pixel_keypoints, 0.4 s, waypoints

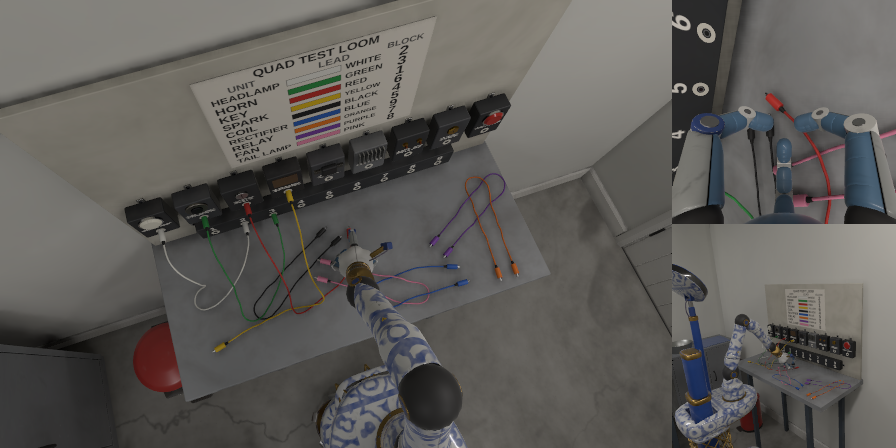R 44 61 1232, -6 -36 93, 8 93 36, 27, tips 0 -22 133, 18 11 133, -18 11 133. Base. Camera 1225, 0 -32 -95

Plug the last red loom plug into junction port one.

R518546522512508521514528518t500500500i500500500m500500500
